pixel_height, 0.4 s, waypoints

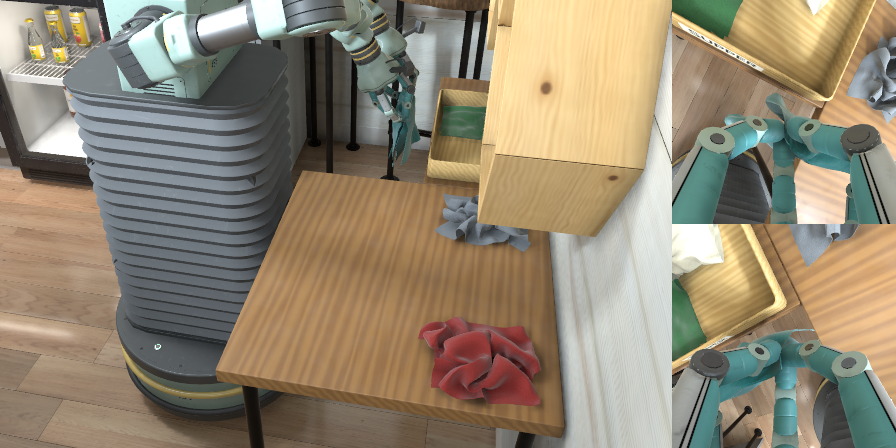R 137 686 1252, 48 88 -2, -83 44 -32, 0, tips 0 -11 146, 5 3 143, -6 5 144. L 158 686 1358, 44 88 -18, 64 -45 -62, 2, tips 0 11 144, 6 -4 144, -8 -5 144. Base. Camera 846, 0 62 79, 100 0 0

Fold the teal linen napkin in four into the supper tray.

R399115160500500500499t500511495i490494493m512492492 L405092161500500500498t500492496i490506493m511507493 B500545500
